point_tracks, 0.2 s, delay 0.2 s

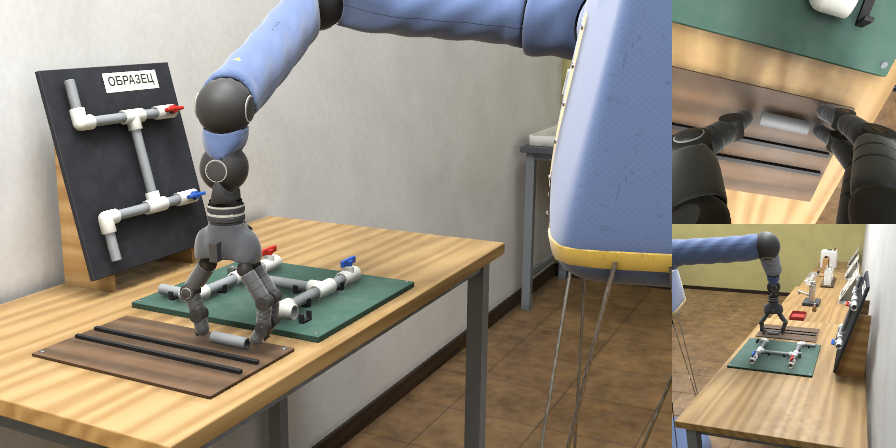R -171 168 1486, 1 97 22, 94 7 -35, 83, tips 0 -53 177, 15 52 178, -15 52 178. Base. Camera 514, -1 -98 -22
0: (227.0, 254.9, 1.460)
1: (202.0, 322.8, 1.504)
2: (258.6, 329.4, 1.468)
3: (0.000, -0.053, 0.177)
4: (0.015, 0.052, 0.178)
5: (-0.015, 0.052, 0.178)
base: (0.000, 0.000, 0.000)

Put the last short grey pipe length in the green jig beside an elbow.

0: (229.3, 240.8, 1.449)
1: (206.6, 311.9, 1.481)
2: (257.7, 313.7, 1.469)
3: (0.000, -0.041, 0.177)
4: (0.015, 0.040, 0.178)
5: (-0.015, 0.040, 0.178)
